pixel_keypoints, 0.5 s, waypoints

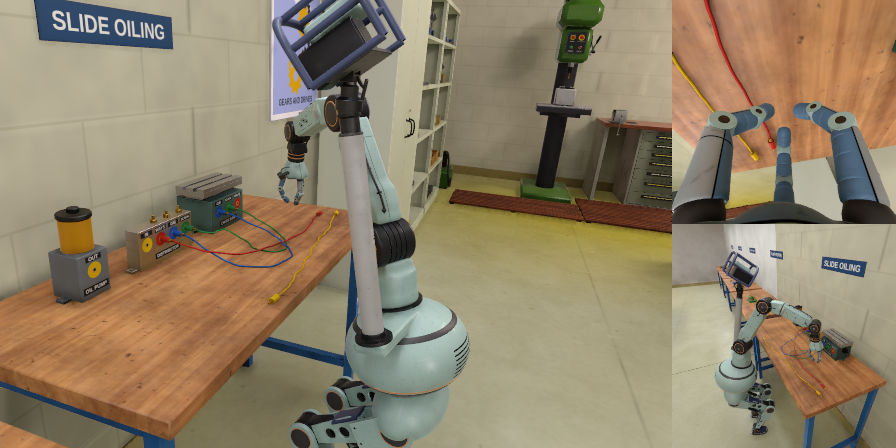R -155 -91 1745, -10 90 43, -52 -42 75, 26, tips 0 -21 147, 18 10 147, -18 11 147. Base. Camera 575, 5 -95 -32

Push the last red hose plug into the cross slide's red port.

R482416573482464561479458569t500500500i500500500m499500500 B500500500
